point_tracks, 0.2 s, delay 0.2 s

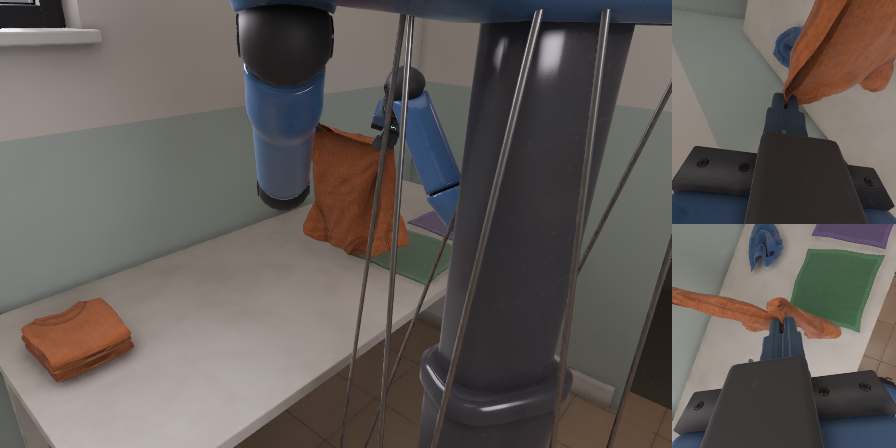R 128 -195 1161, -2 32 95, 94 32 -9, 3. L -58 -258 1294, 32 32 89, -29 93 -23, 3. Base. Camera 1484, 2 -92 -40
0: (396.2, 113.3, 1.047)
1: (384.3, 139.0, 1.162)
2: (393.7, 142.0, 1.160)
10: (294.8, 100.6, 1.187)
11: (311.6, 129.1, 1.292)
12: (314.2, 121.5, 1.297)
base: (0.000, 0.000, 0.000)

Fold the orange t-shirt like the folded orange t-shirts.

0: (380.8, 135.3, 1.043)
1: (371.6, 163.3, 1.154)
2: (379.4, 166.4, 1.151)
10: (285.2, 121.6, 1.196)
11: (303.6, 149.4, 1.297)
12: (306.5, 142.8, 1.302)
